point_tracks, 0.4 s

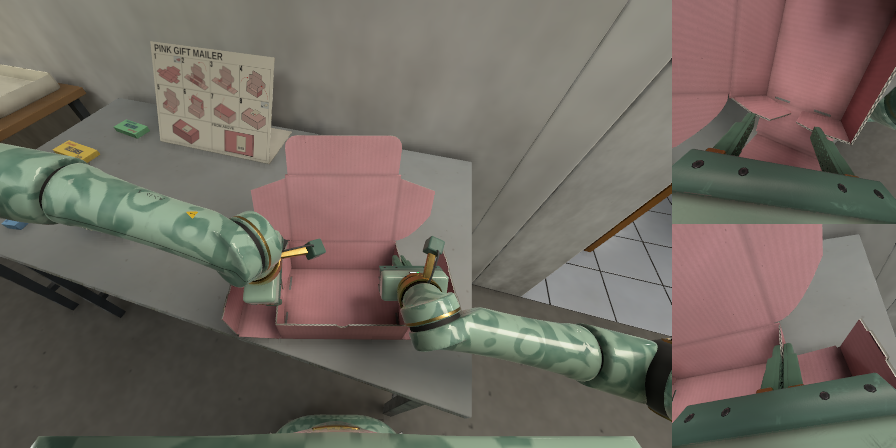R 133 80 574, -1 -26 97, 100 0 1, 2. L -114 104 523, -1 36 93, 2 93 -36, 78. Base. Head 0 52. Camera 1357, 0 -62 -79
0: (414.4, 288.4, 0.458)
1: (392.6, 260.6, 0.574)
2: (403.1, 260.6, 0.574)
10: (260.3, 263.1, 0.411)
11: (274.4, 303.0, 0.506)
12: (277.5, 252.2, 0.541)
base: (0.000, 0.000, 0.000)
head: (0.000, 0.907)

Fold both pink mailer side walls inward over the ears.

0: (413.6, 289.2, 0.462)
1: (392.6, 262.9, 0.579)
2: (402.1, 262.9, 0.579)
10: (262.0, 260.1, 0.421)
11: (274.1, 307.3, 0.509)
12: (278.7, 247.9, 0.555)
